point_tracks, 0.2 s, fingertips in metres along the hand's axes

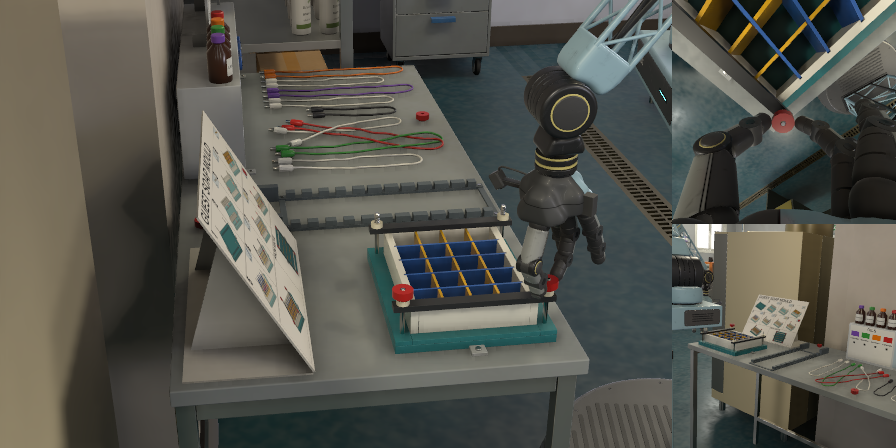R 319 76 1524, 4 88 48, 64 -39 66, 31, tips 0 -29 176, 30 100 175, 0 25 177, -30 100 175. Base. Camera 1736, -2 -90 -44
0: (552.4, 202.9, 1.467)
1: (539.2, 281.3, 1.507)
2: (556.3, 266.9, 1.541)
3 thumb: (0.000, -0.029, 0.176)
4 index: (0.030, 0.100, 0.175)
5 middle: (0.000, 0.025, 0.177)
6 ring: (-0.030, 0.100, 0.175)
base: (0.000, 0.000, 0.000)

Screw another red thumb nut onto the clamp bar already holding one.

0: (550.6, 190.0, 1.458)
1: (536.1, 271.4, 1.492)
2: (555.4, 252.7, 1.537)
3 thumb: (0.000, -0.035, 0.176)
4 index: (0.030, 0.115, 0.166)
5 middle: (0.000, 0.032, 0.177)
6 ring: (-0.030, 0.119, 0.163)
